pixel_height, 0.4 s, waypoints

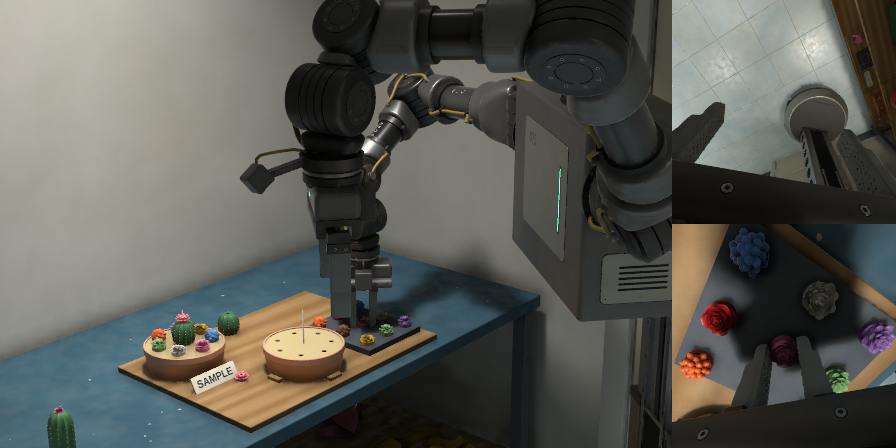R 35 857 2029, -1 100 0, 100 1 4, 26. L -11 446 1151, 0 100 0, -11 0 99, 110. Camera 897, -1 31 95, 100 2 0

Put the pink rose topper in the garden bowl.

R360306069500500500498 L334285451500500500500
